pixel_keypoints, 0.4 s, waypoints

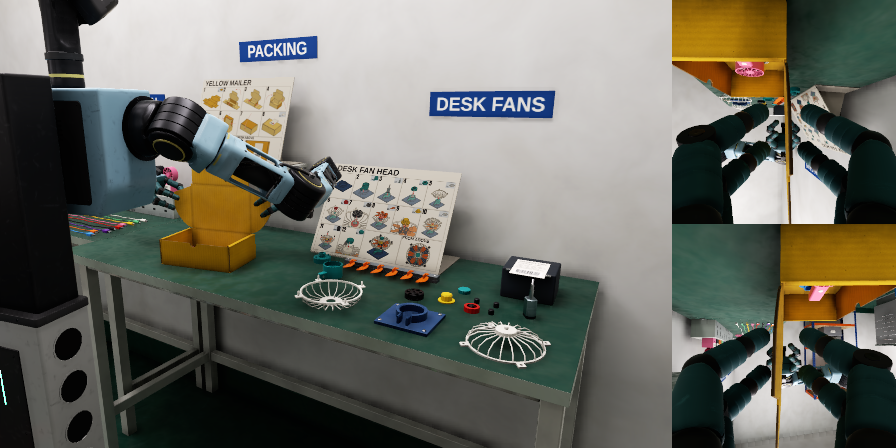R -207 -49 1418, -82 42 39, -33 23 -92, 23, tips 19 -19 132, 19 20 131, -19 21 131, -19 -20 131. L -494 -73 1516, 81 56 -16, 33 -22 92, 25, tips 19 21 131, 19 -20 131, -19 -20 131, -19 20 131. Base. Camera 455, 0 -97 -24

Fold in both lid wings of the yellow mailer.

R459447501429473497424476505t500508500i500494500m500493500r500507500 L314434499346464496340467503t500495500i500507500m500506500r500494500 B500500500
